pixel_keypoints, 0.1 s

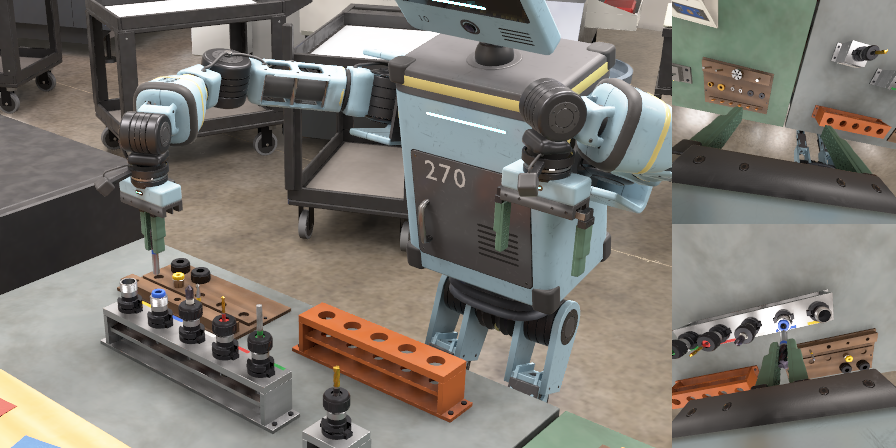R -320 36 1861, 0 91 41, -76 -27 59, 11. L 281 41 1457, 0 91 41, -76 -27 59, 110. Base. Camera 1021, 0 -92 -40

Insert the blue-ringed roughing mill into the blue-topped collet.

R316444503324539504316535501 L708422500 B500500500
